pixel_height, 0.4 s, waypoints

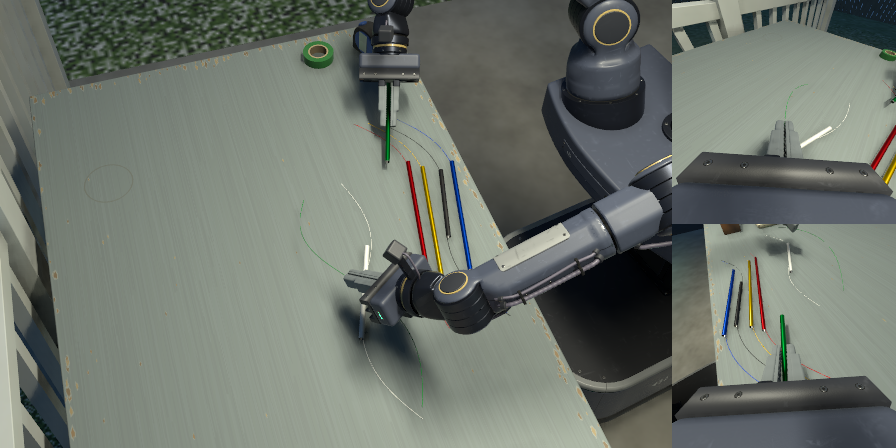R 79 1154 1098, -3 62 -79, -100 2 5, 8. L 12 1124 728, -67 53 52, 62 1 78, 1. Camera 1196, -1 80 60, 100 2 0

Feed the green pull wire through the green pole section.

R369124032493466500498 L391272071500520500504
